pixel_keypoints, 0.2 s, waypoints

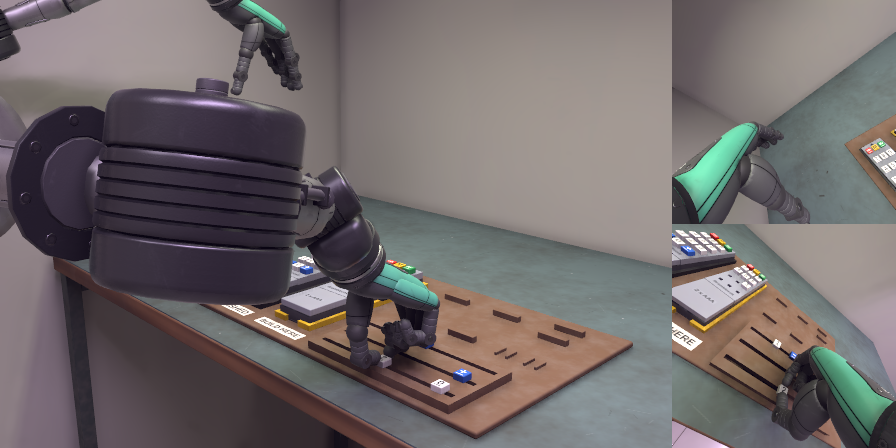R 53 151 813, 0 96 27, 75 -18 64, 3, tips 17 33 107, 18 57 109, 7 44 74, -10 40 66, -21 39 60. L -107 -217 1174, 1 96 26, -71 19 -67, 96, tips 15 12 123, 21 -106 124, 4 -106 125, -13 -107 122, -28 -104 102. Base. Camera 378, -1 -96 -26

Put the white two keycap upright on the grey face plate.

R549549500541711502553703498t500501499i500497498m500500499r500500499l500500500 L428172500 B500500500
